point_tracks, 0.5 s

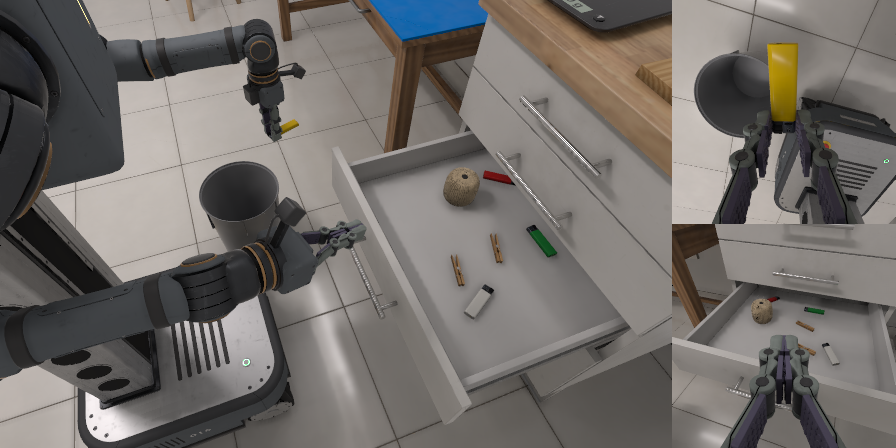R 25 12 619, 77 -27 58, 59 66 -47, 0. L -155 -229 1020, 0 59 81, 60 65 -47, 22. Camera 1235, 0 -58 -81
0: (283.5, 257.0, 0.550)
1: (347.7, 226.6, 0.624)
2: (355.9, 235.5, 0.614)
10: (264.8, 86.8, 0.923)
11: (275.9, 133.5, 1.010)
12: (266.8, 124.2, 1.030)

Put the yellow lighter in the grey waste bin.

0: (283.2, 256.8, 0.550)
1: (347.5, 226.5, 0.624)
2: (355.7, 235.5, 0.614)
10: (229.8, 106.9, 1.022)
11: (242.4, 147.2, 1.110)
12: (235.7, 139.7, 1.127)
